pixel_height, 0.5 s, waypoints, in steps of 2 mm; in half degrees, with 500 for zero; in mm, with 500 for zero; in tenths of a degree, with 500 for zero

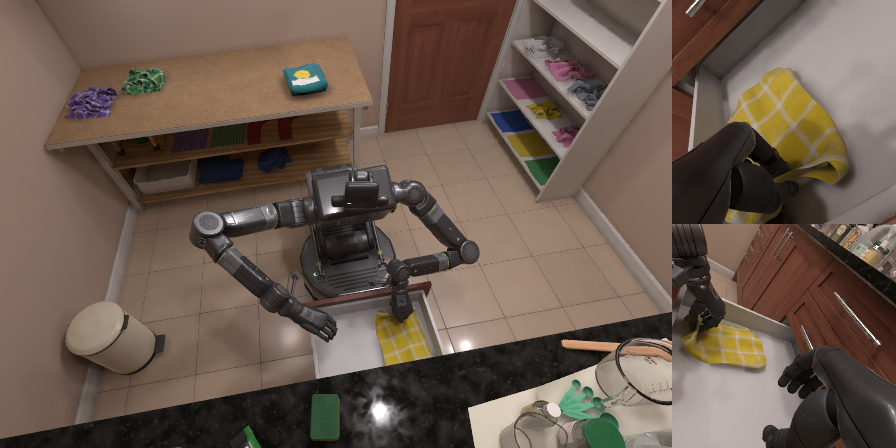R -88 1154 424, 20 98 -7, 92 -21 -33, 46, tips 15 16 124, 21 77 125, 4 78 125, -13 78 122, -28 80 110. L 182 1349 544, -2 100 9, -16 -9 98, 0, tips 16 -38 125, 19 -53 126, 4 -53 125, -12 -46 121, -28 -49 109. Base. Camera 1863, -3 80 60, 100 4 0

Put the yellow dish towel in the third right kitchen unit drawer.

R323326355500500500501t500501500i500500500m500499500r500500500l500500500 L394314254500500500501t502474489i500515494m501506497r500500500
